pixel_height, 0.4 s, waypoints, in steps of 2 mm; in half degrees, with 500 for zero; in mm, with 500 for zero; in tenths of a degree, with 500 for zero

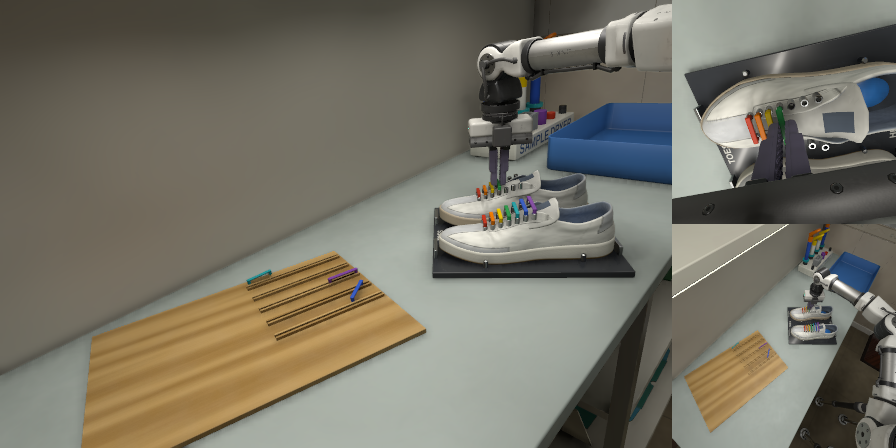R 288 310 822, -1 100 0, 98 1 -20, 5. Base. Camera 1212, -6 40 91, 99 14 0

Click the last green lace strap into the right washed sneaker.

R497178451500500500515 B500500500
